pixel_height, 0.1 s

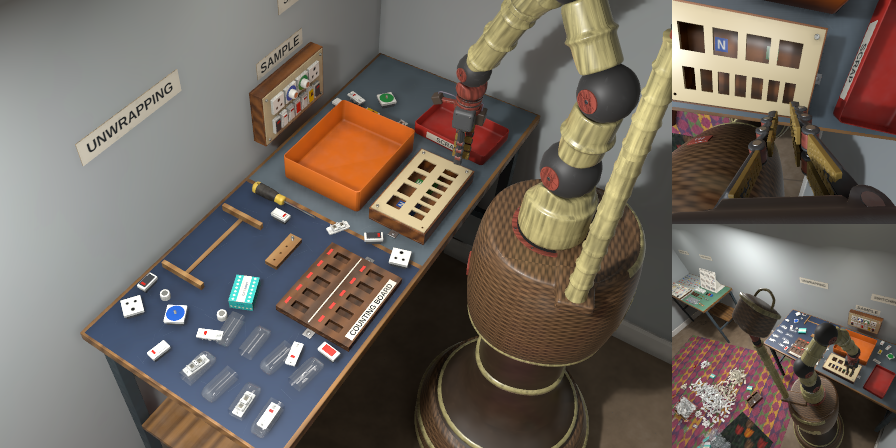R 327 1344 1435, 0 100 1, 38 -1 92, 18. Base. Camera 1474, 0 75 66, 100 0 0

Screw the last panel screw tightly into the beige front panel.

R445158129499458501500 B500500500
